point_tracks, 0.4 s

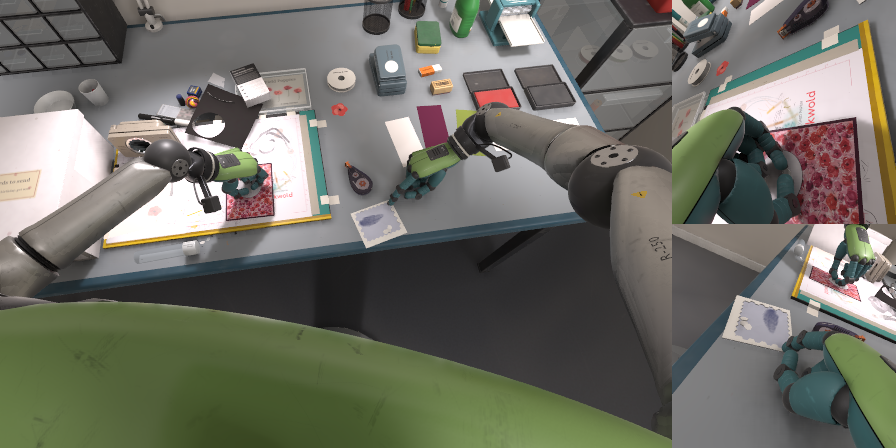R 184 -60 784, -14 67 73, -98 1 -19, 0, tips 32 78 94, 29 110 121, 6 40 64, -10 38 59, -22 37 55. L -195 -77 778, -1 39 92, -80 54 -24, 0, tips 18 -35 106, 19 -55 108, 7 -44 70, -10 -41 61, -22 -40 56. Camera 681, 0 -40 -92
0: (432.5, 154.6, 0.696)
1: (418.5, 196.9, 0.786)
2: (410.4, 196.9, 0.782)
3: (0.032, 0.078, 0.094)
4: (0.029, 0.110, 0.121)
5: (0.006, 0.040, 0.064)
6: (-0.010, 0.038, 0.059)
7: (-0.022, 0.037, 0.055)
10: (236.4, 160.1, 0.667)
11: (246.1, 191.6, 0.776)
12: (253.6, 187.0, 0.780)
13: (0.018, -0.035, 0.106)
14: (0.019, -0.055, 0.108)
15: (0.007, -0.044, 0.070)
16: (-0.010, -0.041, 0.061)
17: (-0.022, -0.040, 0.056)

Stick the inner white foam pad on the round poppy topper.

0: (431.2, 156.1, 0.699)
1: (418.4, 197.9, 0.790)
2: (410.3, 198.0, 0.786)
4: (0.025, 0.102, 0.124)
7: (-0.022, 0.038, 0.056)
10: (236.5, 160.0, 0.668)
11: (245.5, 191.9, 0.775)
12: (254.3, 186.6, 0.781)
13: (0.018, -0.032, 0.106)
14: (0.019, -0.059, 0.108)
16: (-0.011, -0.041, 0.061)
17: (-0.021, -0.040, 0.056)
